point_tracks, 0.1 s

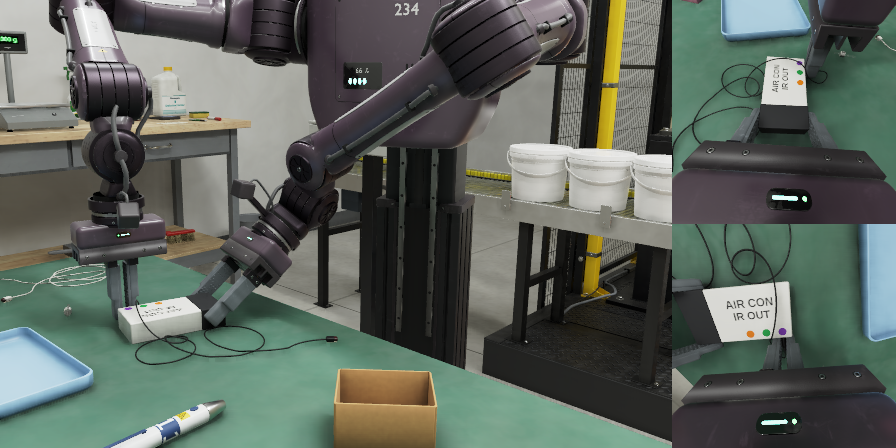R -283 113 882, 0 97 22, -85 12 -51, 7. L -176 112 896, -66 71 -23, -50 -19 85, 64. Base. Camera 332, 1 -97 -23
0: (117.0, 219.7, 0.855)
1: (133.4, 305.6, 0.888)
2: (113.1, 309.2, 0.875)
10: (266.2, 242.3, 0.924)
11: (195.4, 296.9, 0.932)
12: (216.1, 315.1, 0.860)
base: (0.000, 0.000, 0.000)

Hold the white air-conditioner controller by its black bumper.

0: (116.8, 220.1, 0.852)
1: (131.2, 307.2, 0.883)
2: (115.9, 309.9, 0.872)
10: (266.4, 242.4, 0.927)
11: (197.4, 297.2, 0.934)
12: (214.1, 314.0, 0.871)
